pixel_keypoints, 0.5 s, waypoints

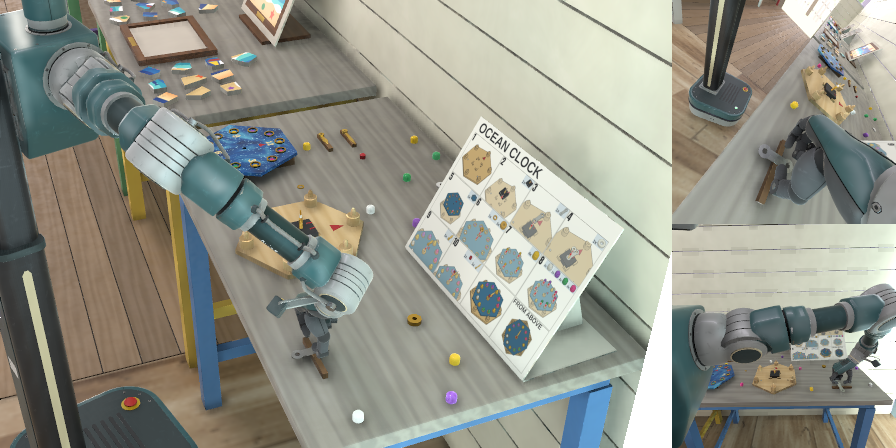R -40 205 1549, 1 84 54, -38 -49 78, 15, tips 17 26 106, 17 68 107, 6 43 74, -10 40 66, -21 39 59. Base. Camera 1049, 0 -83 -55

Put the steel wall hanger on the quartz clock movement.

R474606507480700507472681506t500501500i500500500m500501500l499500500 B500500500
